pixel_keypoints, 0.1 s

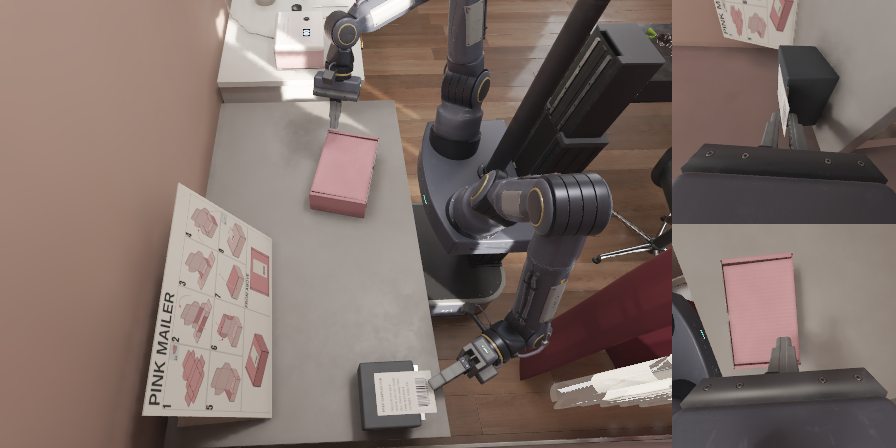R -5 -265 991, -8 77 64, -98 -18 9, 0. L 195 314 744, -87 47 -12, 16 50 85, 12. Base. Camera 878, 1 -51 -86

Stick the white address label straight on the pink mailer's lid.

R501279500 L647689500597736493598735507 B500500500
